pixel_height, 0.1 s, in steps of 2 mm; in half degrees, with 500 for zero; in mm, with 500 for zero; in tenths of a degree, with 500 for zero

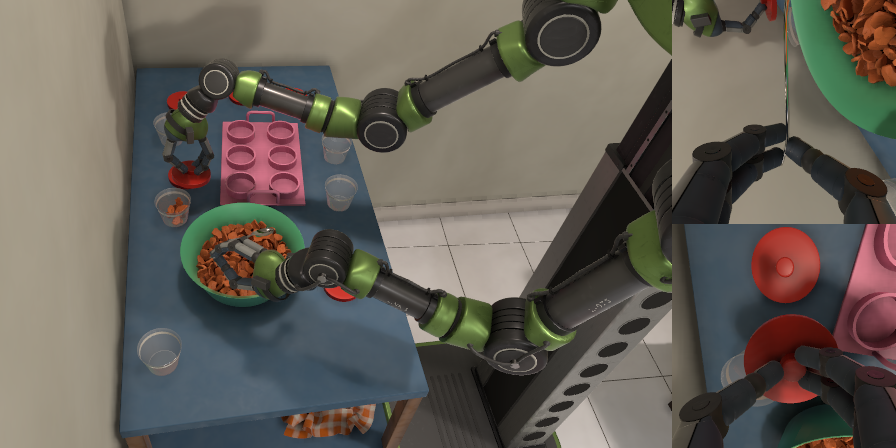R -233 946 978, -4 100 -6, 94 6 35, 10, tips 0 -9 144, 12 18 146, -12 18 146. L -118 881 682, -84 22 49, -2 90 -44, 0, tips 0 8 144, 12 -5 146, -12 -5 146. Base. Camera 1839, 8 75 66, 99 -11 0

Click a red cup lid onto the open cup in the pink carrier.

R186167446499500500490t500525485i500476490m500477490 L220255479500500500500t500477488i500523486m500525485 B500500500
